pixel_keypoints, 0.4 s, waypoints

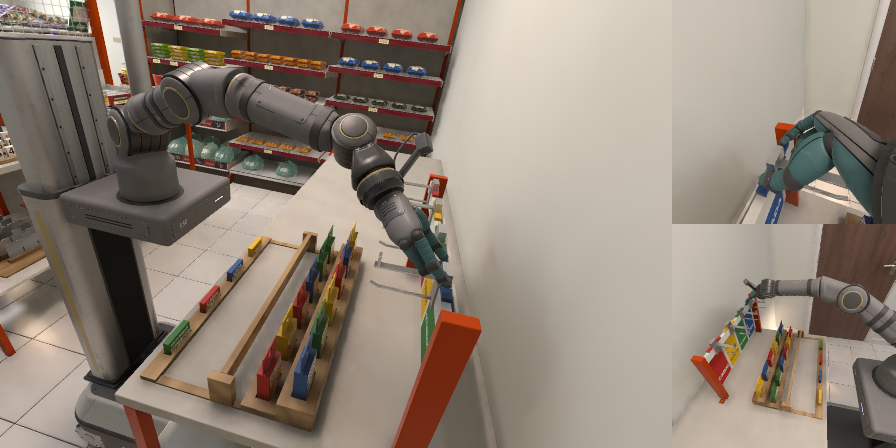R 136 55 409, 66 73 19, -22 43 -87, 31, tips 13 8 105, 13 66 105, 5 36 62. Base. Camera 1313, 11 -87 -48

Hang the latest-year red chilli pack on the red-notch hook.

R485416544546507534542531547t500503500i499499500m500500499 B500500500
